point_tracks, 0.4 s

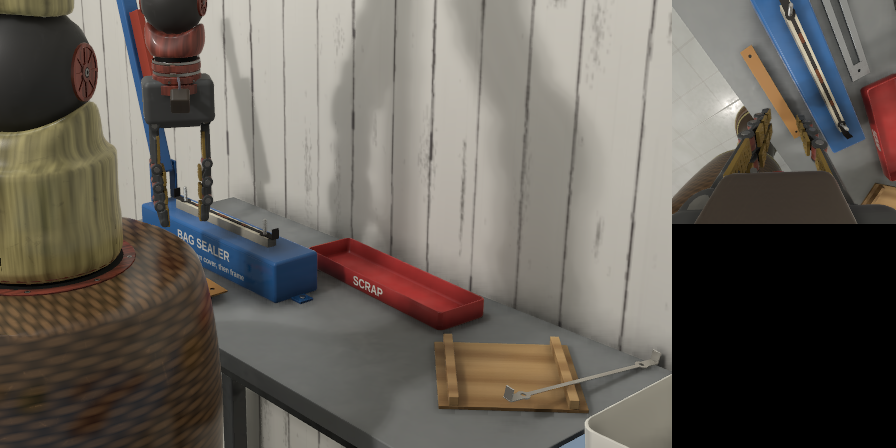R -209 -24 1475, 0 94 33, 98 -7 21, 41. Camera 576, 0 -94 -33
0: (178.2, 120.0, 1.436)
1: (160.2, 207.0, 1.469)
2: (204.6, 204.0, 1.481)

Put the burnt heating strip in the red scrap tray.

0: (198.9, 106.4, 1.426)
1: (191.0, 192.4, 1.467)
2: (213.8, 193.1, 1.464)
